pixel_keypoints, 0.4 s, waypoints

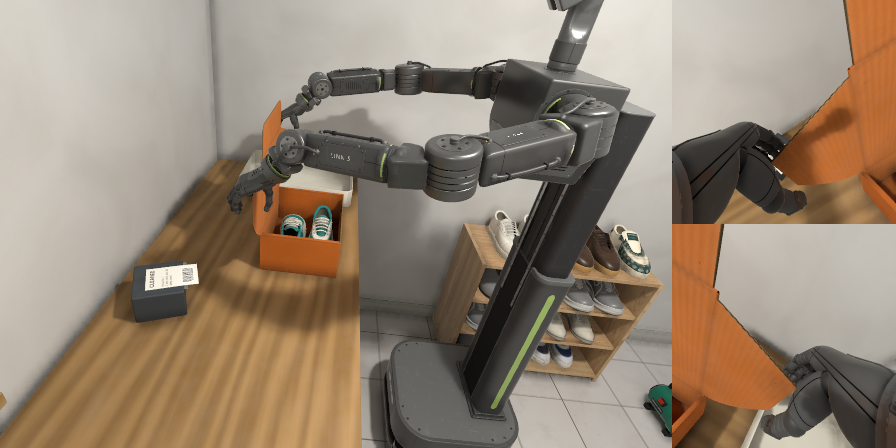R -169 -286 1285, -12 92 37, -99 -14 1, 48, tips 13 9 104, 18 71 106, 3 69 105, -10 72 102, -23 67 92. L -188 -41 884, -11 74 67, 99 10 5, 48, tips 12 -10 104, 18 -71 105, 4 -70 105, -11 -69 102, -23 -69 92. Base. Camera 704, 11 -85 -52

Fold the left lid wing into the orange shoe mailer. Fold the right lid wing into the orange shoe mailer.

R450319489455377490439373490t500506500i500492500m500492500r500492500l500492500 L416404522430470520406467521t500493500i500508500m500508500r500508500l500508500 B500500500
